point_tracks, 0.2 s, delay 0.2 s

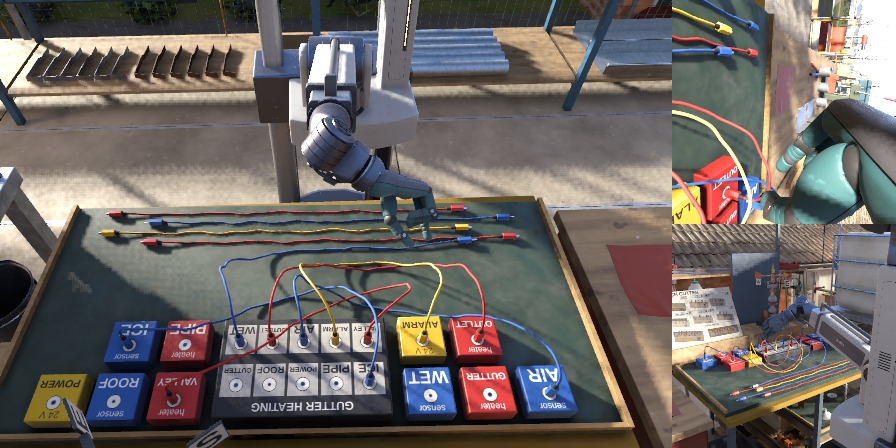R 146 23 836, 32 94 9, 89 -33 31, 7, tips 15 29 122, 15 65 123, 6 36 87, -9 31 78, -18 32 70. Base. Camera 849, 0 -64 -77
0: (396.5, 171.3, 0.826)
1: (411.1, 238.7, 0.832)
2: (424.0, 233.5, 0.840)
3: (0.015, 0.029, 0.122)
4: (0.015, 0.065, 0.123)
5: (0.006, 0.036, 0.087)
6: (-0.009, 0.031, 0.078)
7: (-0.018, 0.032, 0.070)
base: (0.000, 0.000, 0.000)

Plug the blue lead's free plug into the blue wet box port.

0: (416.3, 168.4, 0.872)
1: (450.0, 223.3, 0.884)
2: (456.9, 214.9, 0.898)
4: (0.016, 0.066, 0.123)
7: (-0.018, 0.032, 0.071)
